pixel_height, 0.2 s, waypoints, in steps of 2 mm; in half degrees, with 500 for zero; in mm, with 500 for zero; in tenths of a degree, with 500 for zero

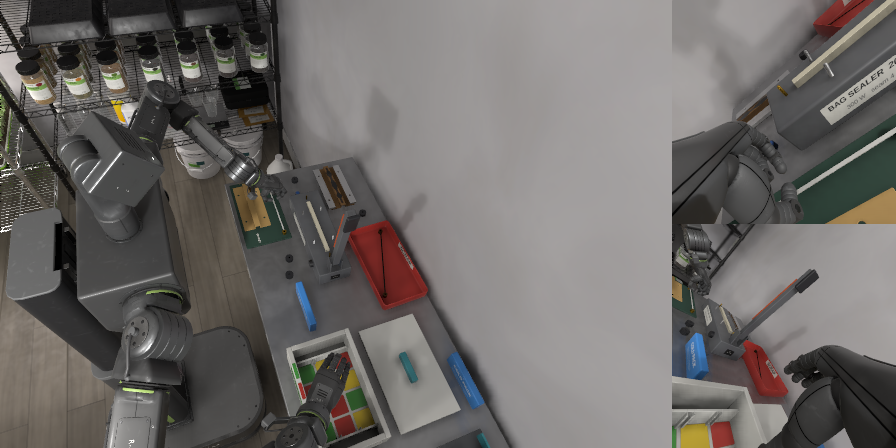R 42 937 267, 17 89 42, 34 -45 83, 81, tips 13 -11 103, 18 89 104, 3 89 105, -11 90 102, -24 88 86. L -135 1085 896, 0 100 -1, -89 0 -46, 5, tips 15 -27 90, 15 -52 92, 5 -36 62, -8 -34 55, -18 -32 50. Base. Camera 1978, 5 80 59, 100 -7 0

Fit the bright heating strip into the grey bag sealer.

R325377521t500500500i500500500m500500500r500500500l500500500 L274199447500501500499t500500500i500500500m500500499r500500500l501500499 B500500500
